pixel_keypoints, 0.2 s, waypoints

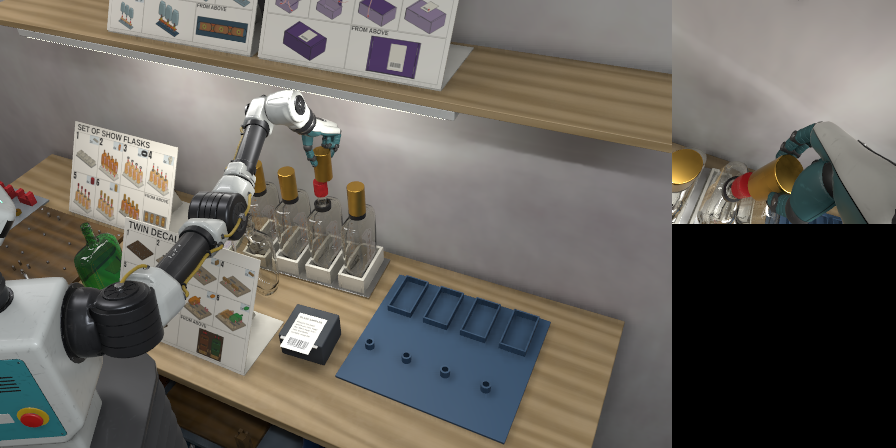R -37 -169 1657, 8 77 64, 65 -52 55, 38, tips 13 20 124, 23 72 125, 7 73 126, -10 43 56, -22 42 51. Base. Camera 1328, -8 -76 -65

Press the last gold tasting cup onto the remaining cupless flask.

R479334502478402505489390500t504539486i498480495m499479493r500500500l500500500 B500500500
